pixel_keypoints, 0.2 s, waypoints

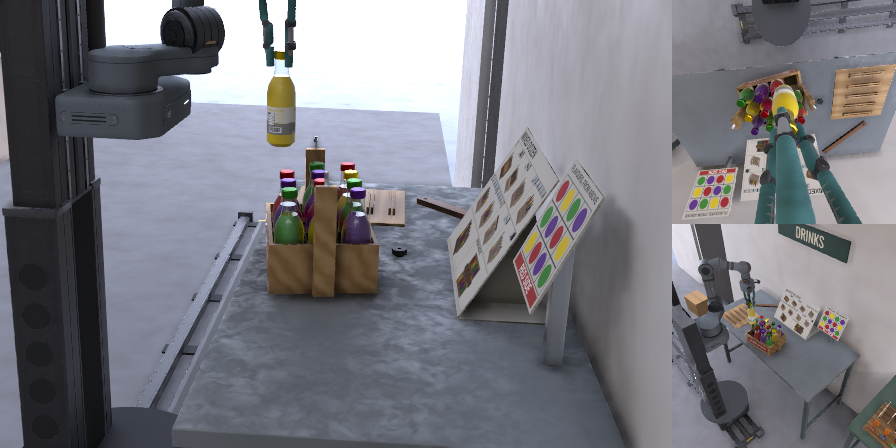R -102 -316 1777, -1 97 25, -54 -21 81, 31. Base. Camera 660, 3 -95 -31

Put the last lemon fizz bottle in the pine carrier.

R452213533454306539450305525 B500500500
